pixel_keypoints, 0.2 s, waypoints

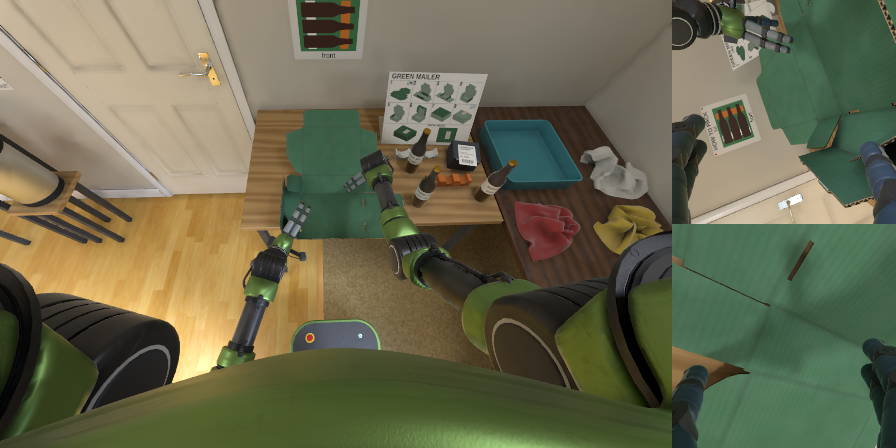R 106 -184 1031, -33 19 93, -79 49 -38, 126, tips 0 -75 146, 12 73 147, -12 74 147. L -131 -14 833, 32 -72 61, -43 47 77, 126, tips 0 75 145, 12 -74 147, -12 -74 147. Base. Camera 912, 2 -45 -89

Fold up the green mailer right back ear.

R545409520541417518517438511t500501500i500500500m500500500 L449515511457494512481470529t500500500i500500500m500500500 B500500500
